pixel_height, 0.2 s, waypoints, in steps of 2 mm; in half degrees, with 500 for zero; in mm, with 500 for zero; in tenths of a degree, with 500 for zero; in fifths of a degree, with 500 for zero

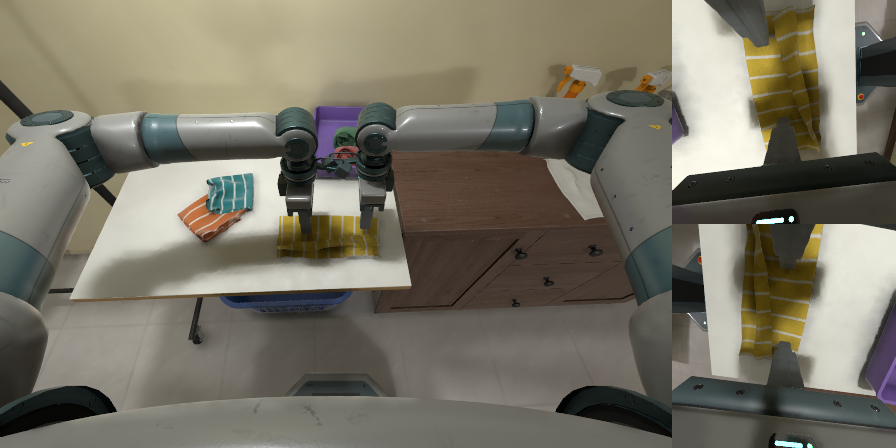R 70 590 398, 0 100 -7, 1 7 100, 0. L -71 591 384, -1 100 -8, -1 -8 -100, 0. Base. Head 0 56. Camera 1443, 0 83 56, 100 0 0

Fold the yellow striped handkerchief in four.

R364224423500499500501 L306228422501500500500 B500500500 E501499
